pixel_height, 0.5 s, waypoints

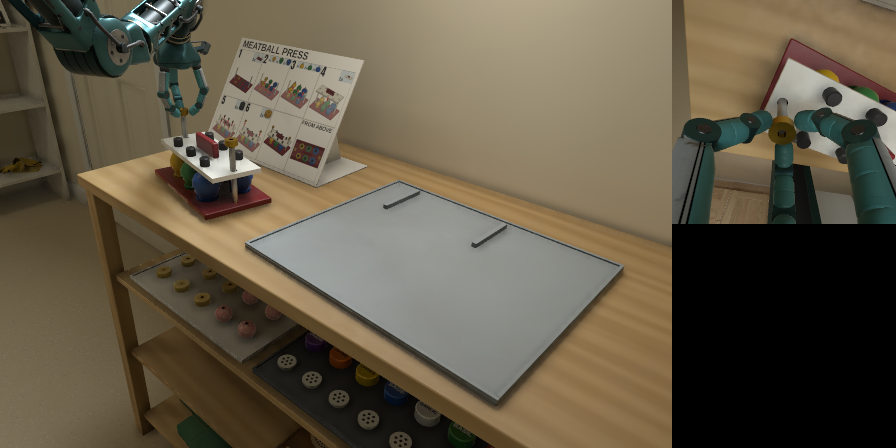R -333 315 1125, 1 100 0, 53 -1 -85, 25, tips 0 -21 152, 17 10 152, -18 10 152. Base. Camera 468, 2 47 88, 100 -3 0

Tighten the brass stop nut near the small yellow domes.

R182108153499375501503t500498501i502501501m500500500 B500500500
